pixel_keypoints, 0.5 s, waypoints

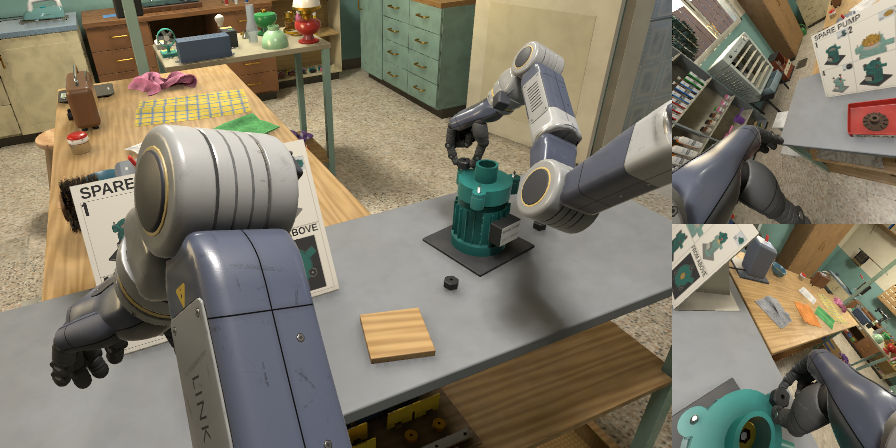R 268 -133 1106, 4 85 53, -84 -26 48, 10, tips 13 29 124, 16 64 125, 6 44 67, -10 40 59, -21 40 54. L -148 129 443, 5 85 53, 89 20 -40, 96, tips 15 12 123, 21 -106 124, 4 -106 125, -13 -107 122, -28 -104 102. Base. Camera 667, -4 -85 -53

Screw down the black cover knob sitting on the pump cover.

R632320499626406498625401500t504517495i502483494m500501496r499501498l500501498 L286555499378763499274696500 B500500500
